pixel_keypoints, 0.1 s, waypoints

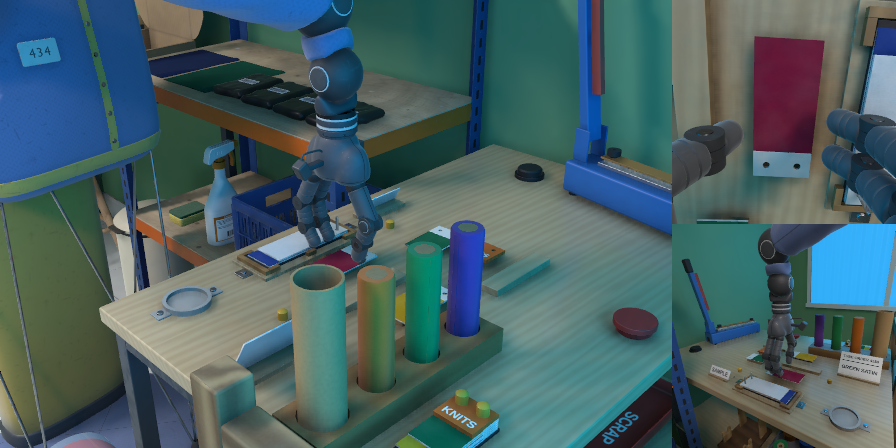R 5 26 1197, 2 90 44, -69 -31 66, 62, tips 0 -43 177, 15 42 178, -15 42 178. Camera 603, -2 -90 -44

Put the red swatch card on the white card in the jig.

R501436509520554510486530507t500500500i500501500m500500500
